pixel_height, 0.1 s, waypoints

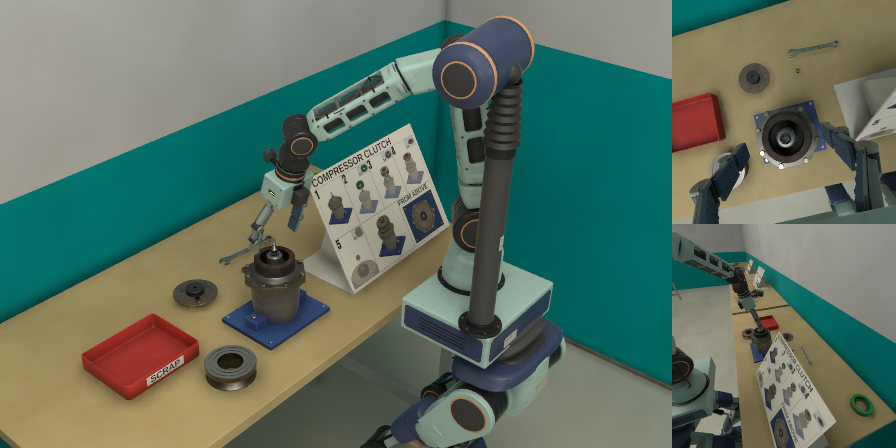R -129 1037 1650, -22 96 18, 65 0 76, 112. Base. Camera 1259, 0 52 85, 100 -1 0

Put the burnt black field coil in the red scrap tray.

R274256167500500499500 B500500500
